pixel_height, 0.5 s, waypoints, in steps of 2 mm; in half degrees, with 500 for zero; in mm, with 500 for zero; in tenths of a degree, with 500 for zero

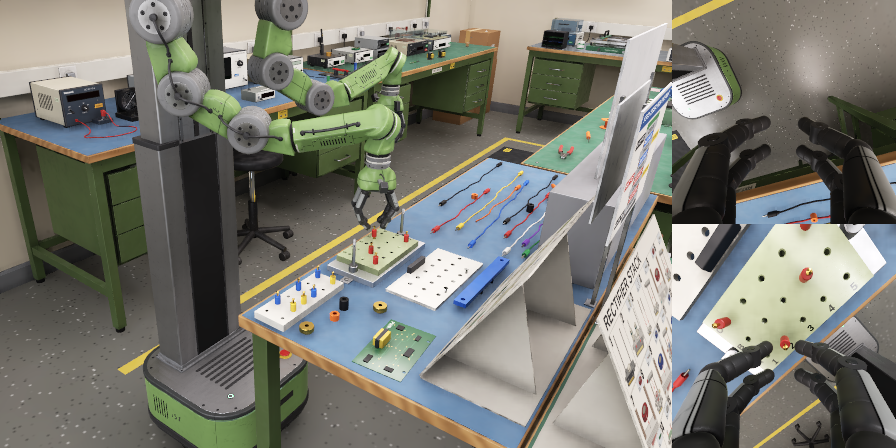R 114 601 1286, 0 100 0, -99 0 -16, 23, tips 19 -20 146, 18 20 147, -18 20 146, -18 -20 147. L 190 552 1851, 0 100 0, 84 0 55, 30, tips 18 23 146, 18 -23 147, -18 -23 147, -18 23 147. Base. Camera 1472, 1 43 90, 100 -3 0

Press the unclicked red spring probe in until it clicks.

R373225428500500500499t500501500i500499500m500500500r500501500 L386137460500500500501t500500501i500500500m500500500r500500500 B500500500
